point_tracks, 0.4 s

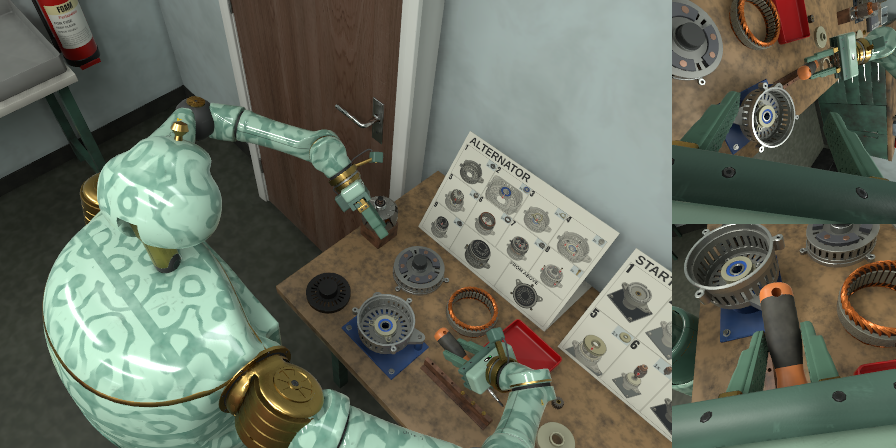R 260 273 1263, -50 -15 86, 78 -52 36, 33. L 99 9 1292, 58 80 15, -2 20 -98, 82. Base. Camera 1283, -3 -60 -80
0: (495.5, 369.2, 1.160)
1: (446.4, 356.3, 1.253)
2: (463.5, 341.9, 1.272)
10: (348.3, 182.9, 1.274)
11: (380.8, 231.8, 1.242)
12: (378.5, 222.4, 1.342)
base: (0.000, 0.000, 0.000)

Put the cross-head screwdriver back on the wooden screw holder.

0: (496.9, 377.9, 1.197)
1: (458.6, 367.0, 1.304)
2: (465.1, 361.9, 1.311)
10: (339.6, 162.8, 1.331)
11: (364.5, 214.9, 1.303)
12: (377.5, 192.9, 1.405)
